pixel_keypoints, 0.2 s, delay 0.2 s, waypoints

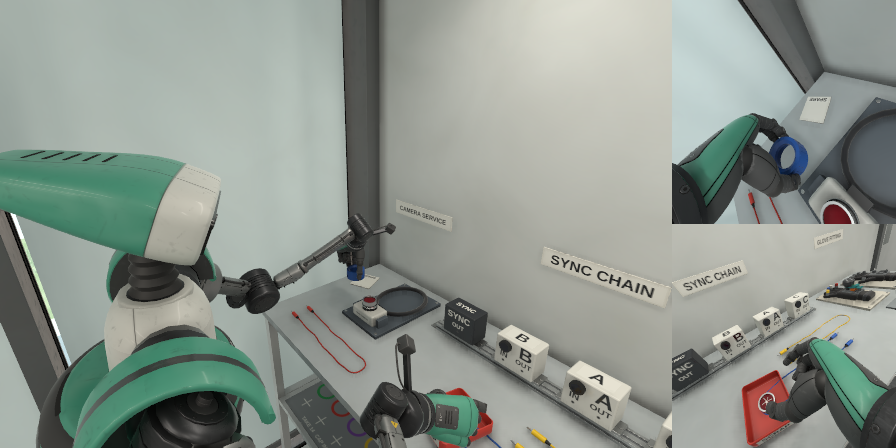R 229 340 707, 29 33 90, 94 8 -33, 42, tips 15 8 124, 15 85 126, 7 44 74, -10 40 66, -22 39 59. L 64 154 1213, 5 93 36, 27 33 -90, 51, tips 15 -14 124, 24 -80 125, 6 -80 125, -10 -43 56, -22 -42 51. Base. Camera 714, -4 -93 -36

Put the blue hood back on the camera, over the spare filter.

R618774501600758502636770499t501500500i500500500m500500500r500500499l500500499 L527529454534586464522576449t501481497i499508499m500508498r500500500l501501501 B500500500
